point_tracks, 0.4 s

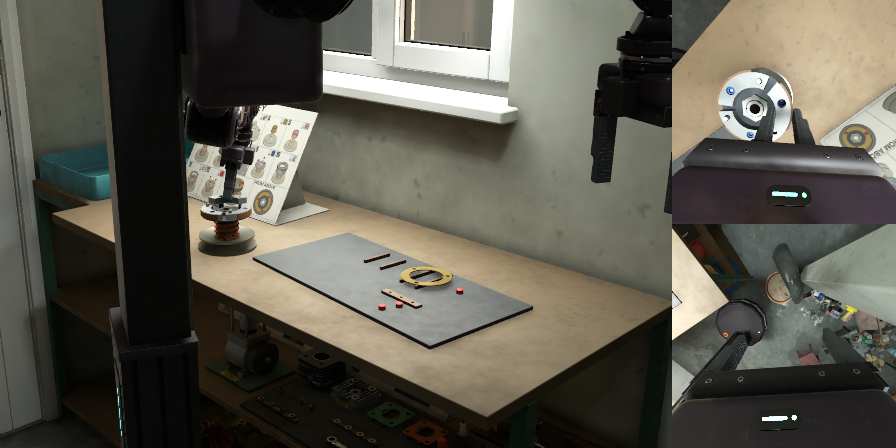R 315 -40 890, 0 95 31, 33 30 -90, 110. L -250 -74 1978, -18 93 31, 2 -31 95, 24. Base. Camera 1466, 0 -95 -31
0: (649.6, 68.9, 0.852)
1: (598.2, 169.5, 0.948)
2: (678.8, 201.3, 0.831)
10: (234.9, 141.5, 1.941)
11: (228.9, 188.7, 1.999)
12: (226.3, 193.9, 1.957)
base: (0.000, 0.000, 0.000)

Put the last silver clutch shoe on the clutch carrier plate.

0: (649.3, 68.8, 0.852)
1: (598.0, 169.4, 0.948)
2: (678.6, 201.3, 0.831)
10: (235.0, 148.0, 1.945)
11: (229.5, 194.0, 2.010)
12: (226.0, 201.1, 1.954)
